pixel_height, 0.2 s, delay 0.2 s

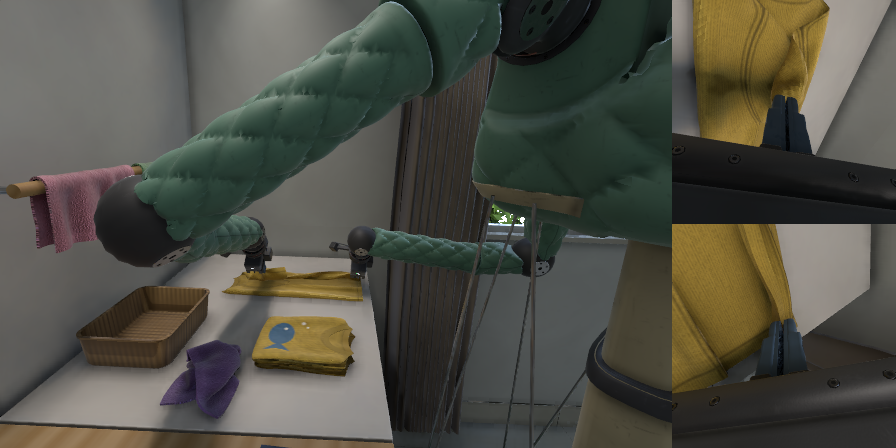R 83 456 1098, -1 77 64, 6 -64 77, 2. L -225 421 1038, 2 76 65, 3 -65 76, 1. Base. Camera 494, 1 25 97, 100 -3 0

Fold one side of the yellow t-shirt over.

R355276030509500500498 L260278042507500500499 B500500500
